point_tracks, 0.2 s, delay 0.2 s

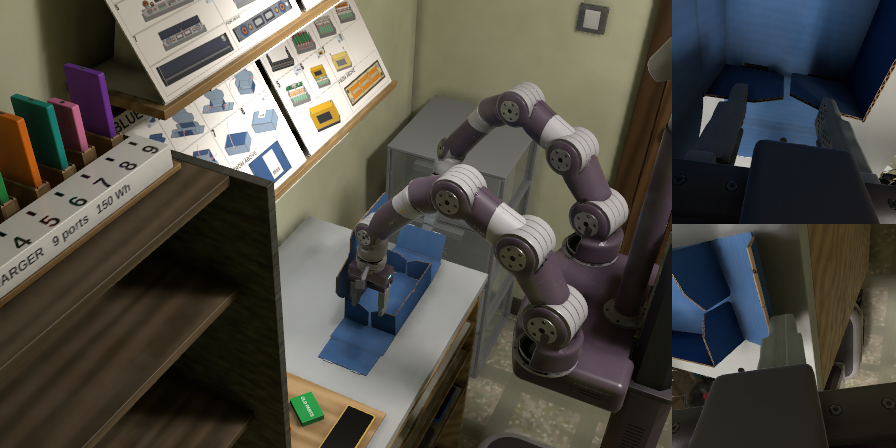R 246 14 2088, -26 93 27, 43 -14 89, 0. L 80 192 1853, -1 80 60, 87 30 -38, 60. Base. Camera 1347, -1 -80 -60
0: (439.2, 186.6, 2.056)
1: (424.8, 228.8, 2.079)
2: (427.3, 227.8, 2.097)
10: (370.1, 264.8, 1.781)
11: (383.2, 308.8, 1.838)
12: (353.5, 297.5, 1.869)
base: (0.000, 0.000, 0.000)

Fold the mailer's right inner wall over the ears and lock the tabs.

0: (428.3, 186.2, 1.997)
1: (417.6, 230.0, 2.028)
2: (420.3, 228.2, 2.046)
10: (370.6, 269.6, 1.790)
11: (384.2, 312.9, 1.847)
12: (354.3, 301.8, 1.878)
